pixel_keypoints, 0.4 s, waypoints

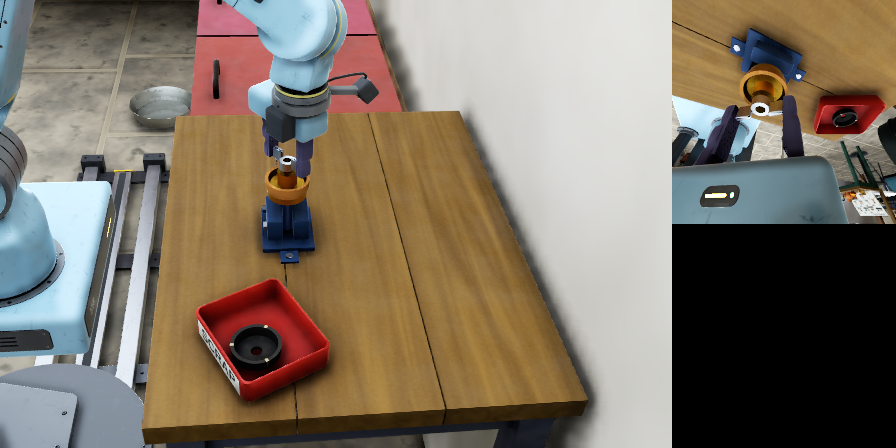R -45 -74 934, -4 76 65, 69 49 -53, 51. Camera 666, 4 -77 -64

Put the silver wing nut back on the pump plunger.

R455287492449394496458435488
